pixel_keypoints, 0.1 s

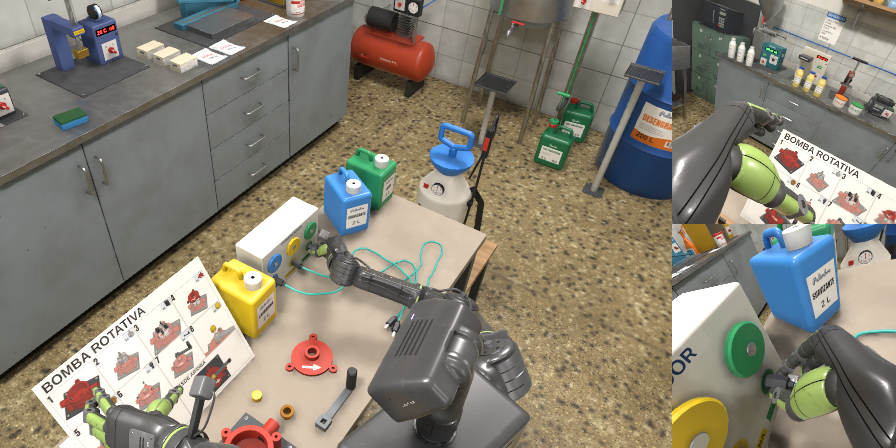R -62 71 1606, -70 10 71, 56 -53 63, 3, tips 16 34 124, 16 59 126, 6 45 63, -10 42 56, -21 42 51. L -304 260 854, -28 -16 95, 96 4 29, 96, tips 15 12 123, 21 -106 124, 4 -106 125, -13 -107 122, -28 -104 102. Base. Camera 1180, 4 -75 -66

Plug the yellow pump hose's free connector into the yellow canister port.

R510532498478538500482535497t504538479i508460476m500500500r500501499l500499501 L298813499341750499262755499 B500500500
